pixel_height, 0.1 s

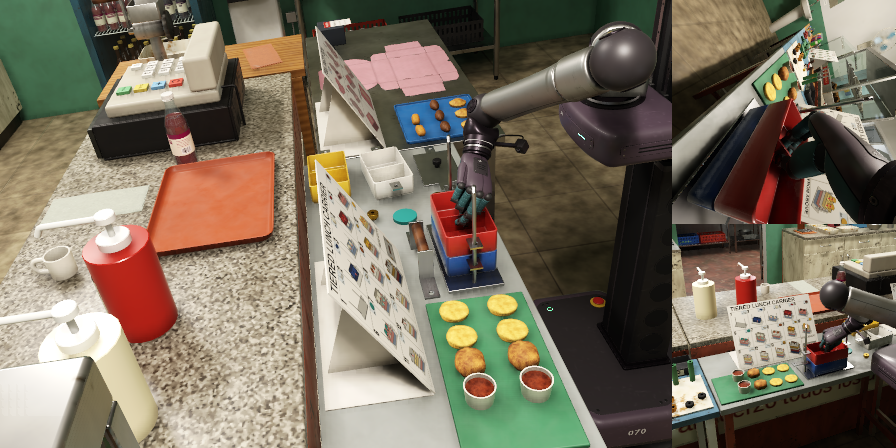R 170 775 1093, -47 88 -11, 9 -8 -99, 0, tips 15 39 124, 24 50 126, 5 51 125, -10 43 56, -22 42 51. Base. Camera 872, -7 56 82, 99 13 0

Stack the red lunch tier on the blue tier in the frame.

R462217101501500500500t501503499i500499500m500499499r500499500l501500500 B500500500
